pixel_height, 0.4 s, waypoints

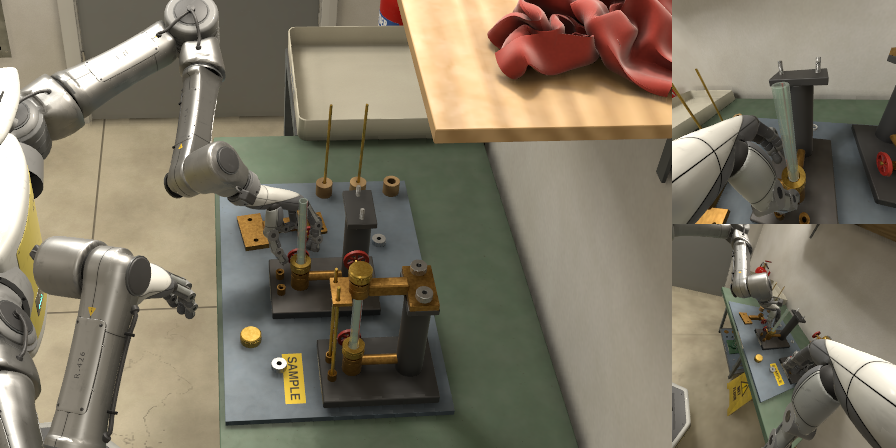R -219 1175 1027, 0 100 0, 70 0 71, 104, tips 9 -10 133, 25 112 135, 7 113 135, -11 113 131. L 0 1360 1379, 27 90 -35, -79 0 -61, 46, tips 14 -20 134, 25 -82 135, 7 -82 135, -11 -43 71. Base. Camera 1472, 3 68 73, 100 -5 0

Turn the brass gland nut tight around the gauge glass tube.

R143323298t500500500i500500500 L299259094501500500500t500500500i500500500r500500500 B500500500
